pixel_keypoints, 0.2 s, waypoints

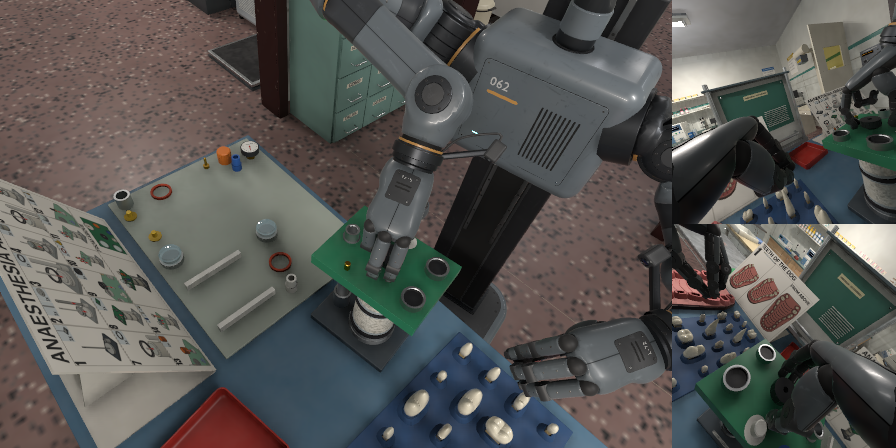R 81 43 612, -7 62 78, -45 68 -58, 47, tips 17 15 124, 26 79 125, 6 79 125, -13 40 66. L 224 163 519, -61 37 70, 74 -5 67, 0, tips 16 -38 123, 24 -49 124, 6 -50 124, -13 -51 121. Base. Camera 723, 7 -63 -77

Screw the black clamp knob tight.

R572458501554513505556574494t500500501i500499500m500500500r500500500 L788671500685695500678701500t500497499i500497500m500500499r499499500 B500500500
